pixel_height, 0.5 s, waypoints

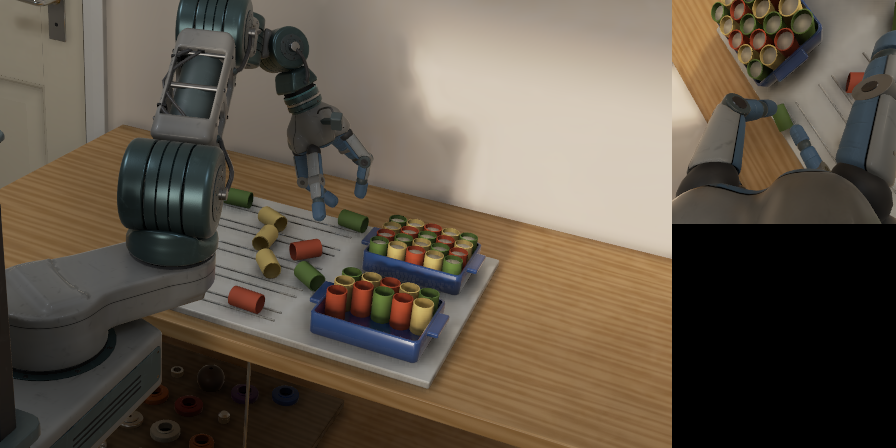R 74 677 1494, 47 87 -14, -83 49 25, 32, tips 0 -26 158, 124 0 138, 0 25 158, -124 0 138. Base. Camera 764, 4 44 90, 100 -9 0

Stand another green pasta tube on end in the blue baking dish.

R345190075498493489499i500500500m500500500r500500500 B500500500
